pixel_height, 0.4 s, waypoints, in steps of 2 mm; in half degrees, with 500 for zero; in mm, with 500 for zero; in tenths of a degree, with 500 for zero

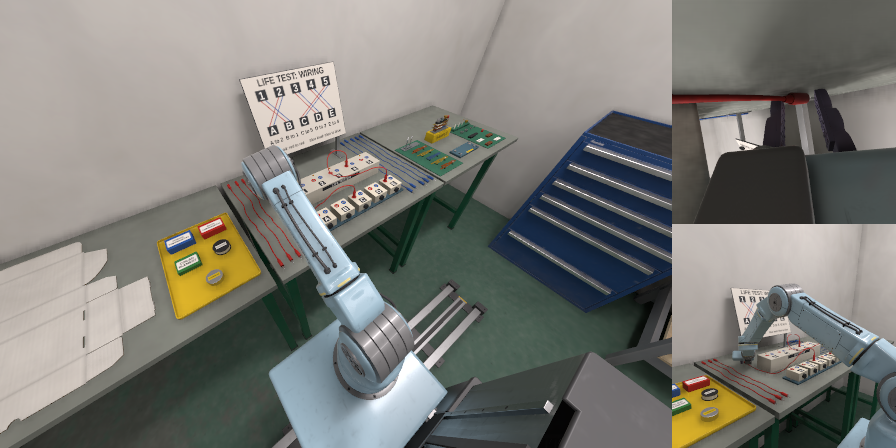R -255 633 784, 4 71 70, -100 0 6, 31. Base. Camera 1497, 0 74 67, 100 0 0

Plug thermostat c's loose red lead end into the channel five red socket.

R278188431500500500469 B500500500
